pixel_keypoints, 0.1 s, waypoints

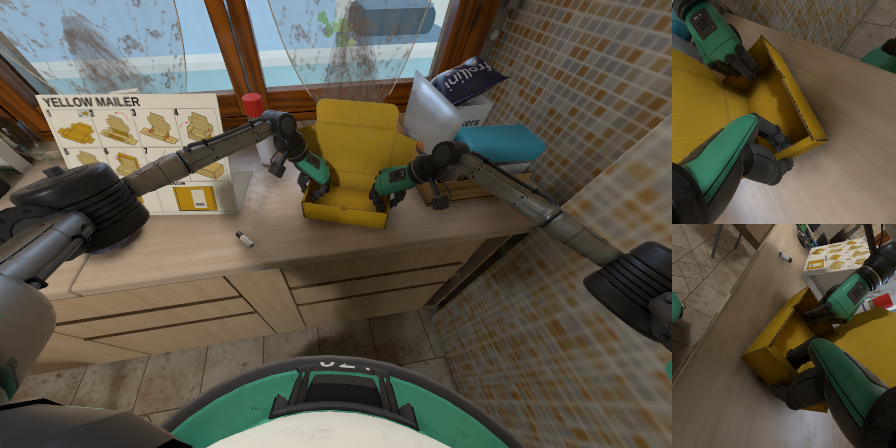R 137 -56 634, 5 41 91, -99 -7 9, 7, tips 17 32 125, 23 55 123, 6 54 123, -10 44 55, -22 42 51. L -74 -87 651, -26 47 84, -96 -19 -19, 5, tips 15 -38 123, 23 -56 124, 6 -59 124, -10 -43 56, -22 -42 51. Base. Head 3 50. Camera 494, 0 -61 -79

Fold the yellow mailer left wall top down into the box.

R553442532550478526543477525t499508498i500501501m500502501r500500501l501500501 L482414508472454507477456505t505462478i498511496m499513494r500501501l500500500 B500500500 E499500
